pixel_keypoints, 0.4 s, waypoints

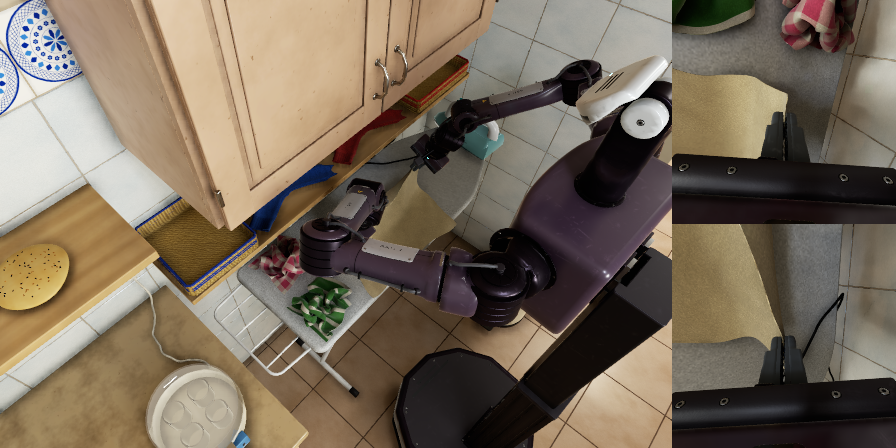R 255 -186 1515, -31 28 91, -67 -75 0, 2. L 21 24 1369, -31 28 91, -67 -74 0, 2. Base. Camera 2140, -2 -58 -81

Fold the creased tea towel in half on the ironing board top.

R605378468590411469587407470 L527485464514507467517512466 B500500500
